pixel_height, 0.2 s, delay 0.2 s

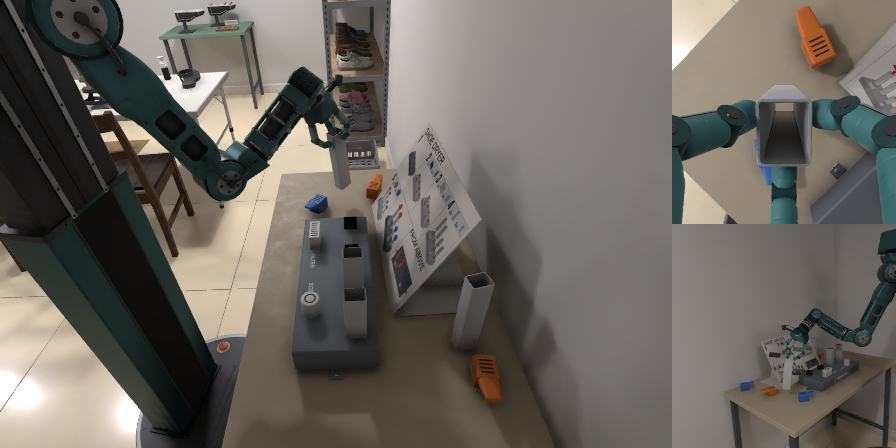R -30 455 963, 31 89 34, 29 26 -92, 34, tips 0 -25 152, 22 13 153, -21 12 151. Base. Camera 689, -3 62 78, 100 6 0

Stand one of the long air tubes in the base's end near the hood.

R338140262502539503485t500511496i485490492m510494496
